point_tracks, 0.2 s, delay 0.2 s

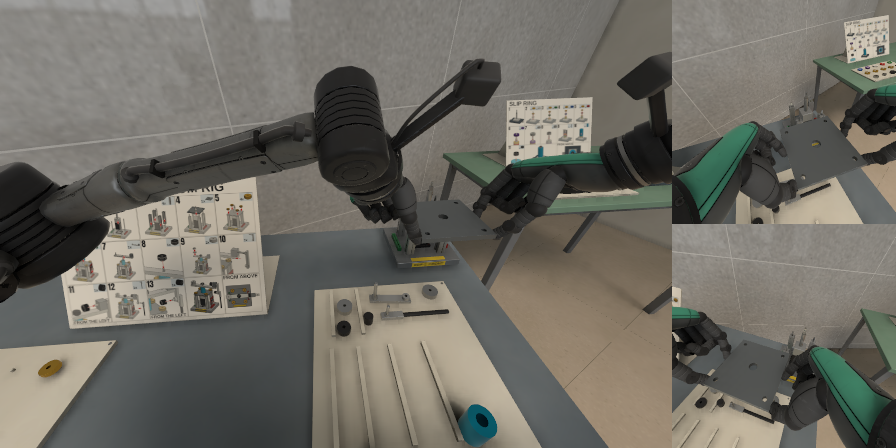R 237 -4 348, -46 75 47, -5 -56 83, 21, tips 15 22 124, 15 73 126, 6 43 74, -10 41 66, -21 39 59. L 114 3 347, 51 70 50, 8 54 -83, 22, tips 13 -20 124, 16 -72 125, 6 -44 74, -10 -40 66, -21 -39 60. Base. Head 6 21. Camera 1210, -3 -82 -57
0: (559.9, 150.3, 0.291)
1: (496.4, 228.0, 0.331)
2: (479.9, 213.4, 0.365)
3: (0.015, 0.022, 0.124)
4: (0.015, 0.073, 0.126)
5: (0.006, 0.043, 0.074)
6: (-0.010, 0.041, 0.066)
7: (-0.021, 0.039, 0.059)
10: (376.0, 159.8, 0.287)
11: (413.6, 232.6, 0.329)
12: (403.8, 217.5, 0.365)
13: (0.013, -0.020, 0.124)
14: (0.016, -0.072, 0.125)
15: (0.006, -0.044, 0.074)
16: (-0.010, -0.040, 0.066)
17: (-0.021, -0.039, 0.060)
base: (0.000, 0.000, 0.000)
head: (0.107, 0.362)

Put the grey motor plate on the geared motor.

0: (530.2, 125.0, 0.349)
1: (478.7, 193.2, 0.390)
2: (466.6, 184.0, 0.422)
3: (0.030, 0.022, 0.124)
4: (0.019, 0.069, 0.125)
5: (0.007, 0.043, 0.073)
10: (389.5, 132.8, 0.346)
11: (421.3, 196.6, 0.388)
12: (413.0, 186.8, 0.422)
13: (0.031, -0.023, 0.124)
14: (0.018, -0.071, 0.126)
15: (0.006, -0.043, 0.074)
